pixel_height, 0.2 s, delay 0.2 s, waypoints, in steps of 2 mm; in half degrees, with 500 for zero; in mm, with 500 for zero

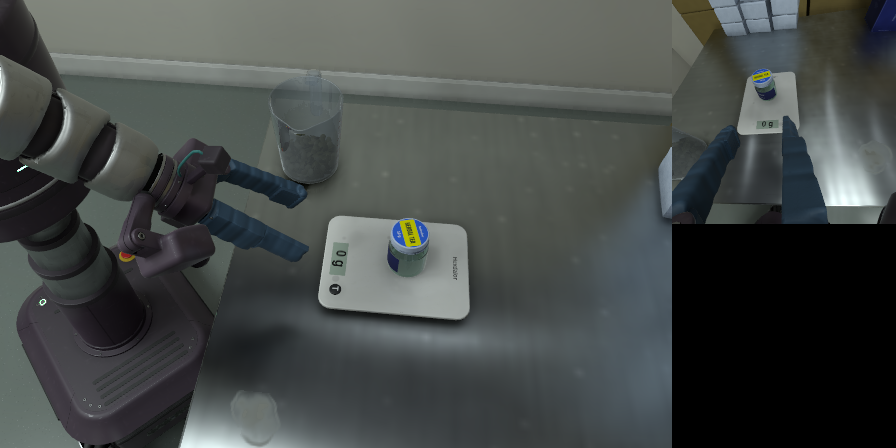R -64 624 439, 75 66 -1, -1 -1 -100, 77. Camera 1503, -1 79 61, 100 1 0

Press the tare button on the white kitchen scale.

done
